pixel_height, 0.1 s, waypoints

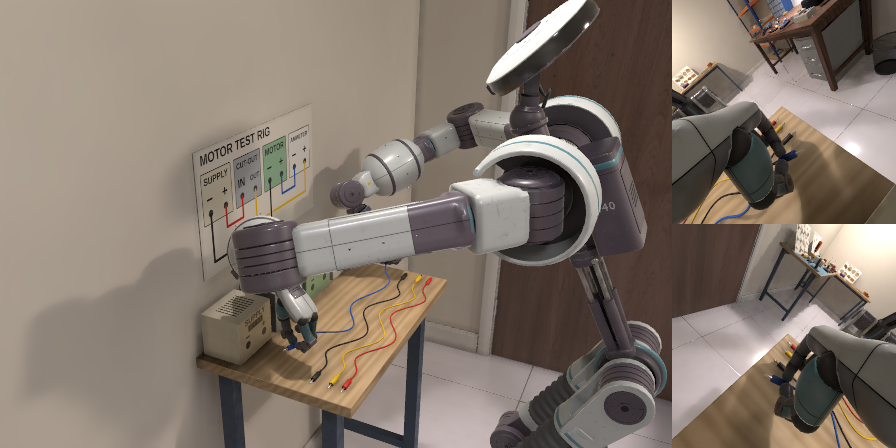R 147 891 1757, 0 100 -1, 98 0 -21, 0, tips 24 45 132, 27 70 135, 9 55 79. L -92 883 1315, 1 100 0, -70 0 71, 0, tips 24 -44 132, 27 -70 134, 9 -55 79. Base. Camera 931, 0 40 92, 100 0 0

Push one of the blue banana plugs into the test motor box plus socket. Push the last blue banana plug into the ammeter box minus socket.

R385263049500456500500t501507497i501494496m500501500 L304337057500532501500t501494497i501507497m500500501 B500500500
